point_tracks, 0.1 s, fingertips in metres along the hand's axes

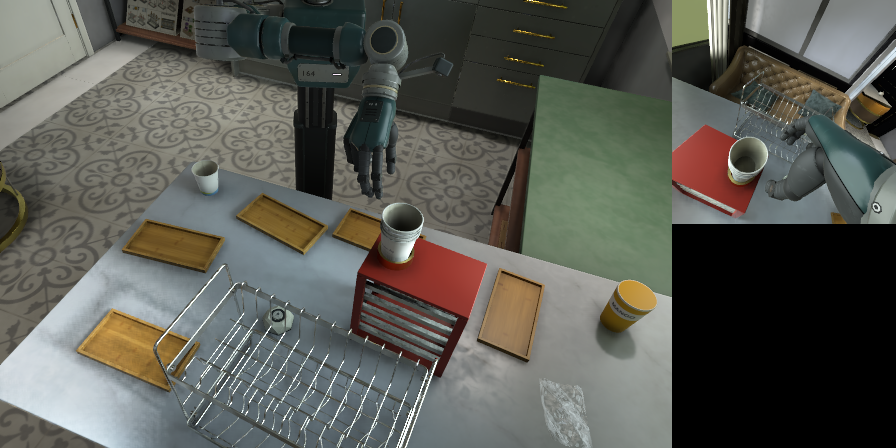R 82 -80 812, 15 80 58, -43 58 -69, 64, tips 15 7 124, 23 86 125, 7 86 125, -10 40 66, -22 39 60. Base. Camera 947, 5 -69 -73
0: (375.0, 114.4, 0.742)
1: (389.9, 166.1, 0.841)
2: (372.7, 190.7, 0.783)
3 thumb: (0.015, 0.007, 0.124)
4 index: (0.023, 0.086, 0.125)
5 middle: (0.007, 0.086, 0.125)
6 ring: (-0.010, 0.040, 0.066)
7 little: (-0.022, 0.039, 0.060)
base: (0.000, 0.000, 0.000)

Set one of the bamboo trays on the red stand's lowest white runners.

0: (354.1, 124.0, 0.790)
1: (368.7, 174.0, 0.883)
2: (354.3, 192.7, 0.837)
3 thumb: (0.015, 0.014, 0.124)
4 index: (0.023, 0.080, 0.125)
5 middle: (0.007, 0.079, 0.125)
6 ring: (-0.010, 0.040, 0.065)
7 little: (-0.021, 0.039, 0.060)
